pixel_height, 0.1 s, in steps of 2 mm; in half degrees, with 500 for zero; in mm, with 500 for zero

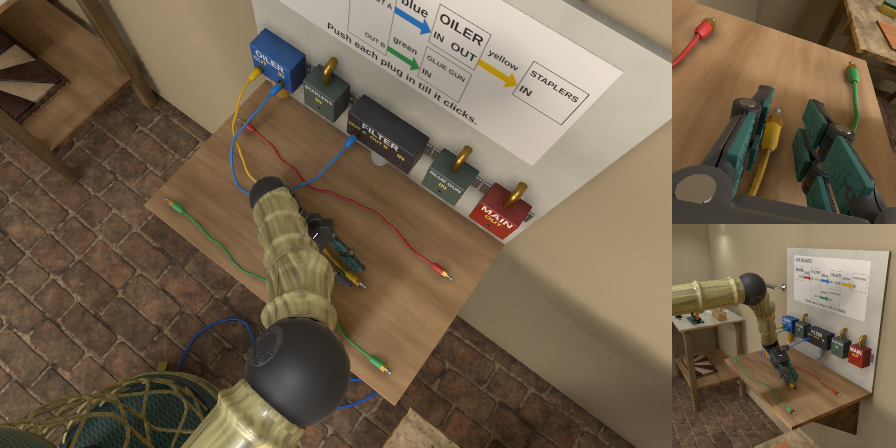R 51 1002 226, 68 50 -53, -61 -1 -79, 30. Camera 1851, 2 95 31, 100 -3 0

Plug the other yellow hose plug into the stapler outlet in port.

R347269422500501500500
